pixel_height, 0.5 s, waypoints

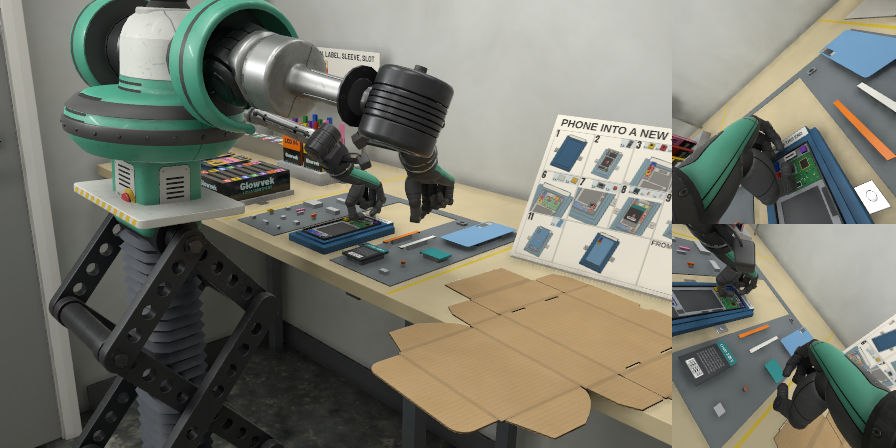R 156 427 1275, 1 100 1, 43 -1 90, 2, tips 17 34 107, 18 60 108, 6 43 75, -10 40 66, -21 39 60. L 63 500 1515, 3 100 4, -74 5 -67, 9, tips 18 -30 106, 18 -64 108, 7 -44 74, -10 -40 66, -22 -40 58. Base. Camera 522, 0 32 95, 100 1 0

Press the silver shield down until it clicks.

R420221095500500500501t500499500i500500500m500500500r501500500l500500500 L365223012500500500499t500500500i500500500m500500500r500500500l501501501 B500500500
